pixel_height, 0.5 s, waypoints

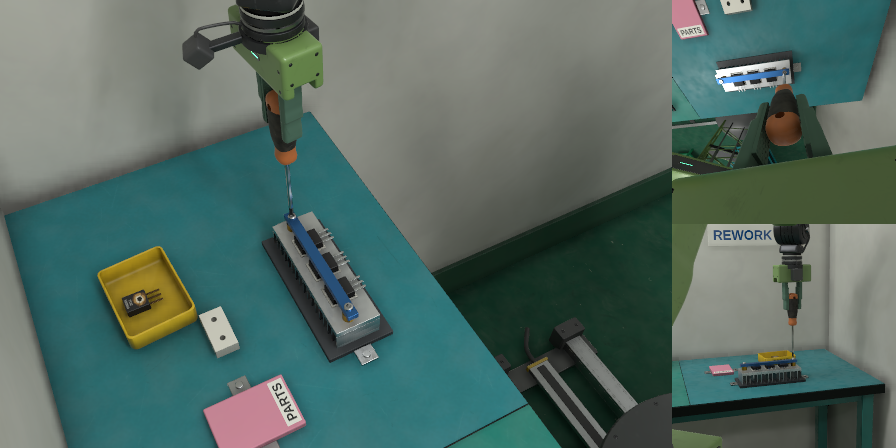R -66 546 608, 0 100 0, -56 0 83, 31. Base. Camera 769, -1 76 65, 100 1 0

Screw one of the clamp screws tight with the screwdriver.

R284127223500408500470 B500500500
